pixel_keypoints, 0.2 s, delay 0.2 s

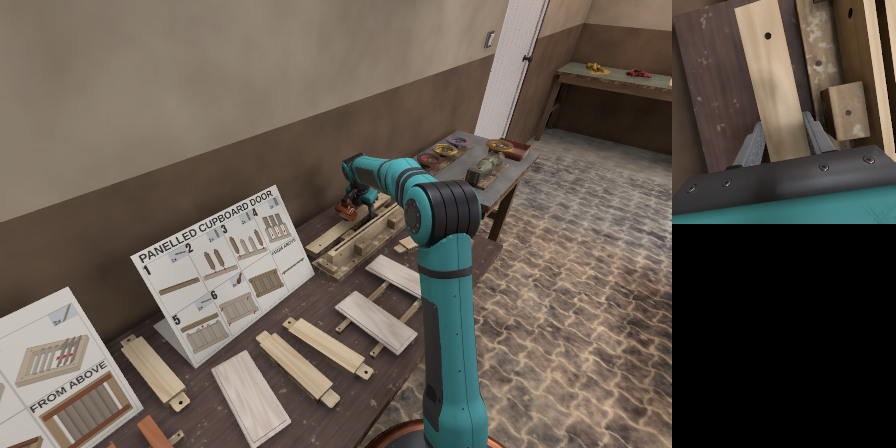R 111 -49 1360, 19 61 77, 78 38 -49, 50. Base. Camera 774, 3 -82 -58

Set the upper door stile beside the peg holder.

R533419448530451450543458455
